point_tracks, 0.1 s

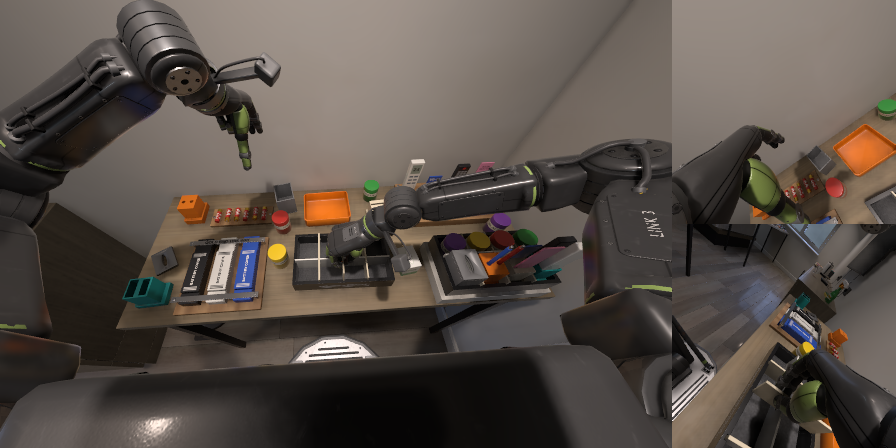R 18 96 572, -2 56 83, -100 5 -6, 0, tips 15 40 124, 23 54 125, 5 53 125, -10 43 56, -22 42 51. L -176 -165 465, 0 56 83, 6 83 -56, 96, tips 15 12 123, 23 -106 124, 6 -106 125, -10 -40 67, -21 -39 59. Base. Head -3 56. Camera 619, 0 -56 -83
0: (344.6, 236.9, 0.473)
1: (345.9, 260.4, 0.573)
2: (338.1, 260.9, 0.572)
3: (0.015, 0.040, 0.124)
4: (0.023, 0.054, 0.125)
5: (0.005, 0.053, 0.125)
6: (-0.010, 0.043, 0.056)
7: (-0.022, 0.042, 0.051)
10: (227.5, 81.0, 0.366)
11: (245.9, 162.6, 0.433)
12: (254.4, 127.5, 0.498)
13: (0.015, 0.012, 0.123)
14: (0.023, -0.106, 0.124)
15: (0.006, -0.106, 0.125)
16: (-0.010, -0.040, 0.067)
17: (-0.021, -0.039, 0.059)
base: (0.000, 0.000, 0.000)
head: (-0.060, 0.973)

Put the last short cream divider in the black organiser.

0: (345.0, 238.4, 0.476)
1: (346.2, 261.5, 0.576)
2: (338.4, 262.0, 0.575)
3: (0.017, 0.060, 0.116)
4: (0.021, 0.044, 0.121)
5: (0.005, 0.043, 0.119)
7: (-0.022, 0.042, 0.050)
head: (-0.060, 0.971)
